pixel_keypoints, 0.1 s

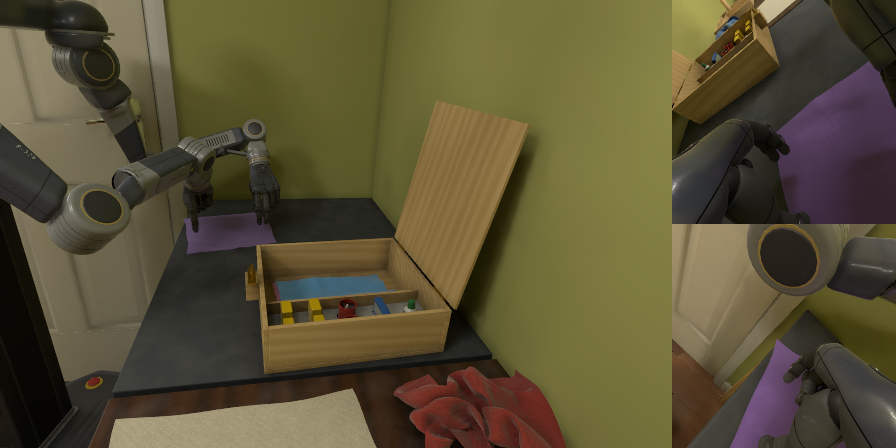R -381 -8 1032, -6 91 41, -36 -40 84, 42, tips 15 8 124, 15 86 125, 7 43 74, -10 40 66, -22 40 59. L -218 -27 1095, -5 92 40, -37 -39 85, 66, tips 15 -7 124, 24 -87 125, 6 -87 125, -10 -41 66, -21 -39 60. Base. Camera 469, 5 -91 -40

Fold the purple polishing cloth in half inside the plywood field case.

R355439508360507512359496505t500500500i500500500m500500500l500500499 L422432508420482511426501505t500500500i500500500m500500500r500500499l500500500 B500500500
